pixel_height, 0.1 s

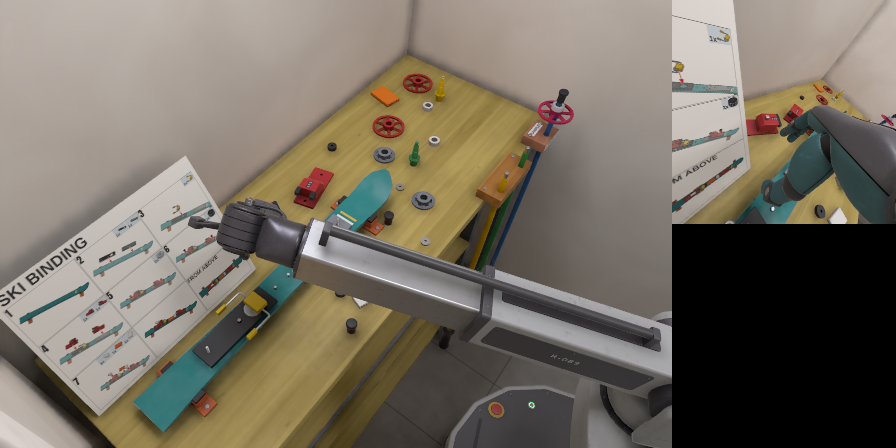R -164 865 639, -16 99 6, 27 -2 96, 68, tips 15 6 122, 24 89 123, 7 89 123, -8 31 78, -18 32 70. Base. Camera 1019, 0 79 61, 100 0 0

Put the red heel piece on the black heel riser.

R253223155506483504501t500500500i500500500m500500500r500500499l500500501 B500500500
